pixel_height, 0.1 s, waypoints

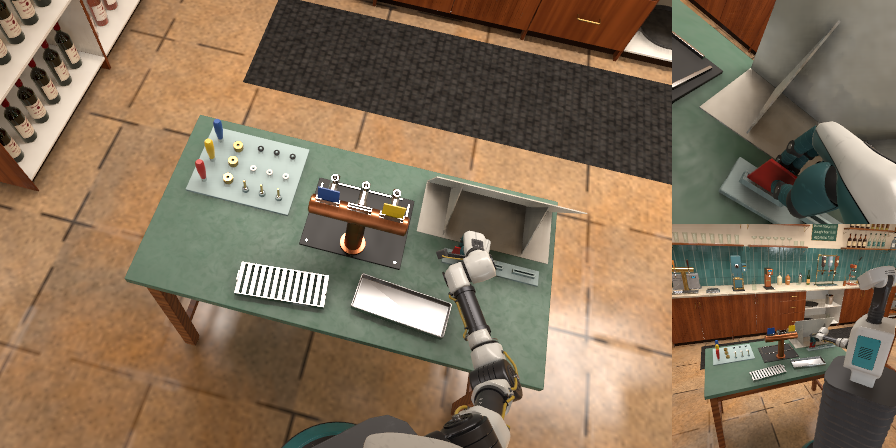R 474 1504 681, 3 99 10, 24 -10 96, 0, tips 15 39 123, 23 53 125, 6 53 125, -10 40 61, -21 40 55. Base. Camera 1552, 5 89 45, 100 -6 0

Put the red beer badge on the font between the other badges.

R463249058500500500501t502513495i499494498m500494497r500500498l500500500 B500500500
